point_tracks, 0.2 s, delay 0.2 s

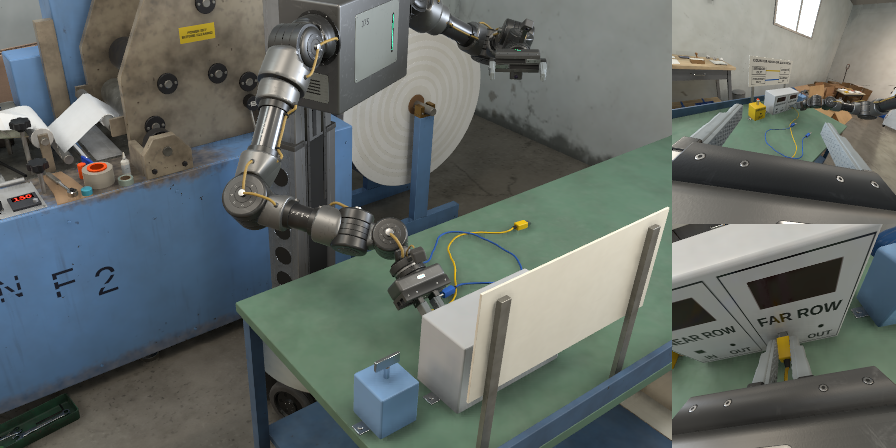R 207 200 1334, 47 82 -32, -83 29 -48, 17. L 450 -369 1736, -20 56 -80, -98 -6 20, 110. Base. Camera 912, 0 -86 -51
0: (411.6, 275.0, 1.373)
1: (450.8, 324.8, 1.343)
2: (436.1, 331.8, 1.325)
10: (516.1, 56.3, 1.832)
11: (489.7, 73.6, 1.748)
12: (543.7, 74.7, 1.723)
base: (0.000, 0.000, 0.000)

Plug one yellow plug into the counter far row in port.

0: (415.7, 278.6, 1.362)
1: (452.3, 330.2, 1.329)
2: (444.3, 334.2, 1.319)
10: (516.2, 56.3, 1.832)
11: (489.8, 73.6, 1.748)
12: (543.8, 74.8, 1.722)
